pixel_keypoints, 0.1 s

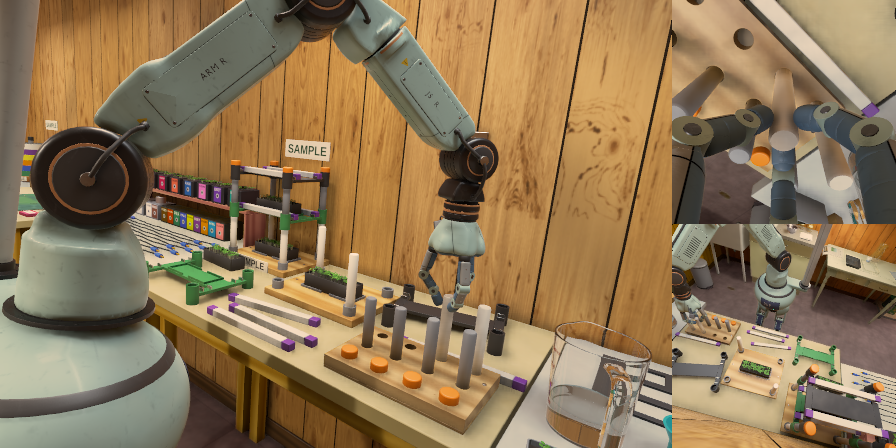R 203 137 745, -7 98 19, 92 14 -38, 18, tips 0 -17 146, 15 8 146, -15 8 146. Base. Camera 401, 8 -98 -19

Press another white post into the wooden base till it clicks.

R620514500604609497619614503t500524485i470483478m529484478 B500500500
